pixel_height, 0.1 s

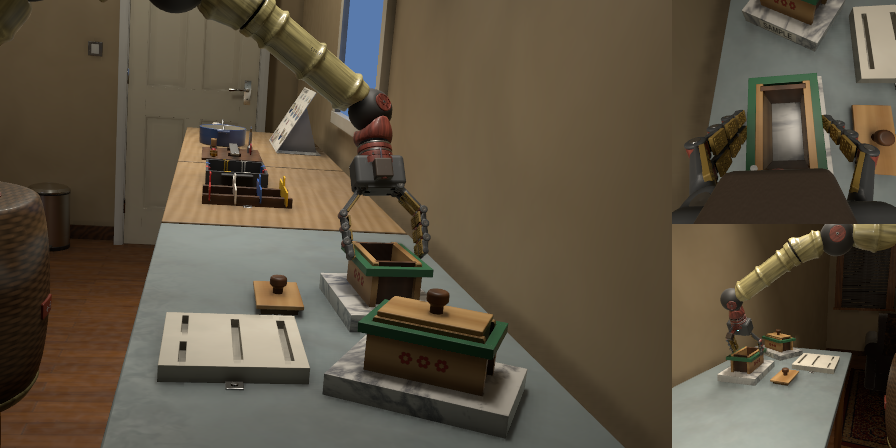R 117 337 1349, 16 85 -50, -97 5 -22, 115. Camera 439, 2 21 98, 100 -8 0

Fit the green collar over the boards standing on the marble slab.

R385253103500500500515
